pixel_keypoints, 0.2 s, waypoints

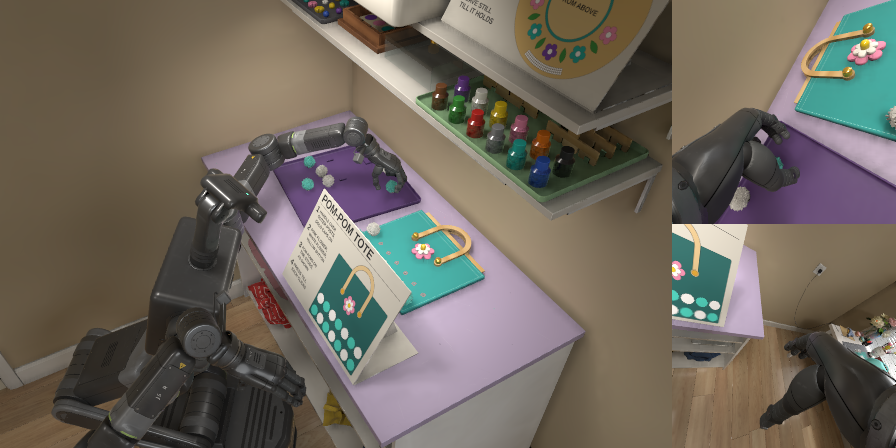R -130 324 1149, 2 73 68, 100 2 -6, 96, tips 15 -12 123, 21 106 124, 4 106 125, -13 107 122, -28 104 102. L 166 -119 1865, 3 74 68, -99 -7 12, 44, tips 15 -17 124, 23 -77 126, 6 -76 125, -10 -41 66, -21 -39 59. Base. Camera 2060, -3 -73 -68

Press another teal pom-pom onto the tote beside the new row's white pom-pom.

R427689500405740500463743500 L557382523546428520563427525t500500500i500500500m500500500r500500500l500500499 B500500500
